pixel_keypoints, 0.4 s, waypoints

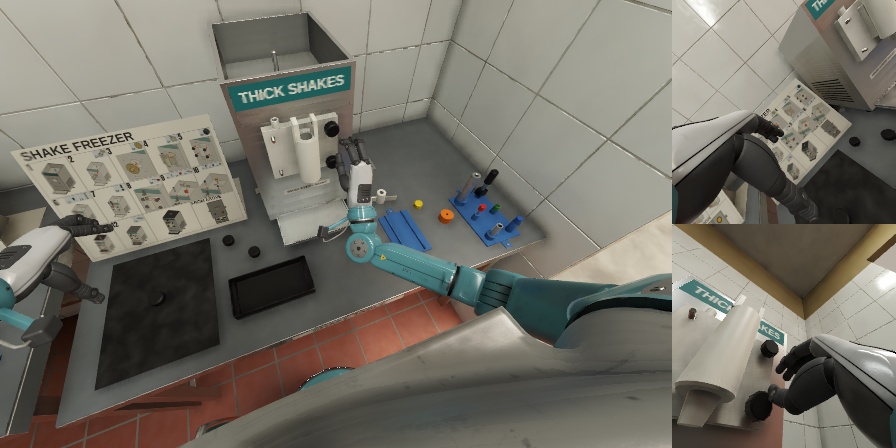R 15 -165 577, -35 -77 53, 33 -63 -70, 21, tips 20 36 121, 24 72 125, 7 71 125. L -393 63 414, -6 29 95, 18 94 -28, 96, tips 15 12 123, 21 -106 124, 4 -106 125. Base. Camera 1344, 0 -57 -82

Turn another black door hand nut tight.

R520457523496417531504388513t489483503i500500500 L180533502 B500500500
